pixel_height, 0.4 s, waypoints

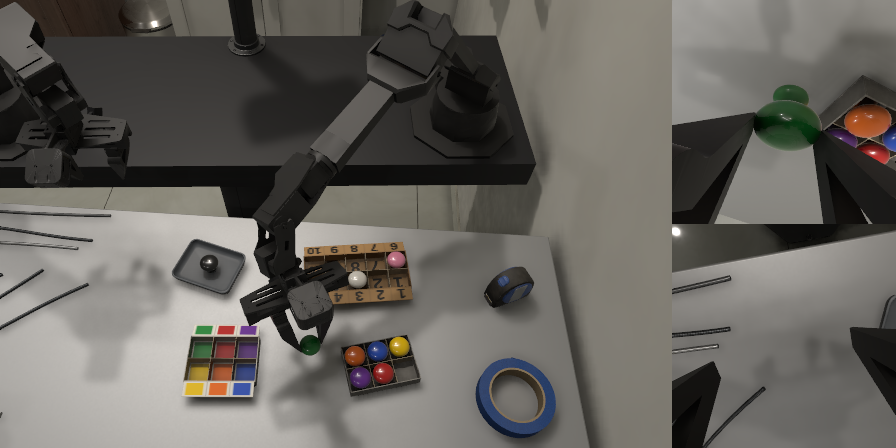R -374 637 547, 2 100 2, 100 -2 2, 66. L -35 729 305, 21 87 -45, 91 0 42, 30. Camera 805, 0 82 58, 100 0 0

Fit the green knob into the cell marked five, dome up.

R099174168500500500500 L310279075500465500498
